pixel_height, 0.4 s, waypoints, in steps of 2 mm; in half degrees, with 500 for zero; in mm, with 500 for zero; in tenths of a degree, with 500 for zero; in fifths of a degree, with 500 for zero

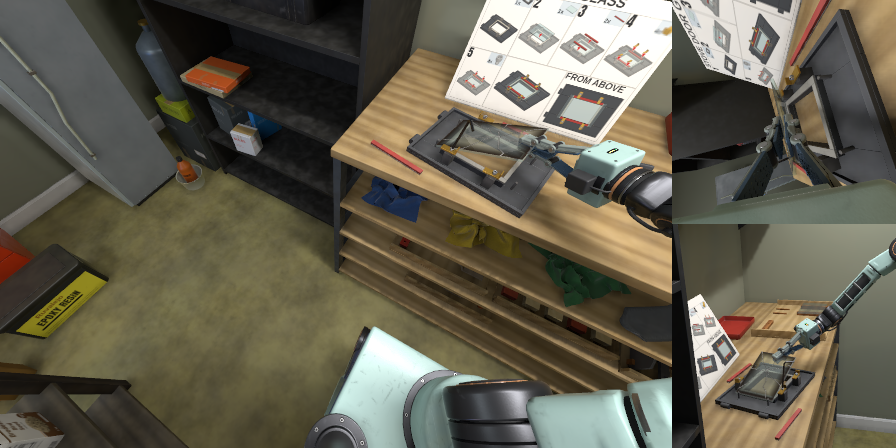R 429 420 469, -32 34 89, 27 93 -26, 5. Base. Head 30 58. Camera 1392, 0 85 53, 100 0 0

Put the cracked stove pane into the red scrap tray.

R530142489500500500495 B500500500
